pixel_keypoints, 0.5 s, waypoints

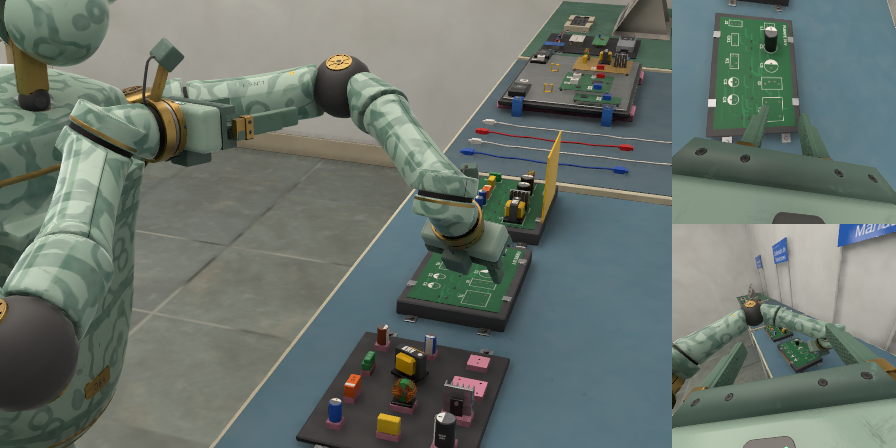R -99 -133 1118, 69 -22 69, 72 18 -67, 110. L 211 67 1369, 34 49 80, 84 23 -50, 41. Base. Camera 1541, 1 -92 -40

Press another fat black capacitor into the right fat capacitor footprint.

R335354500 L566577388629676358607642379 B500500500
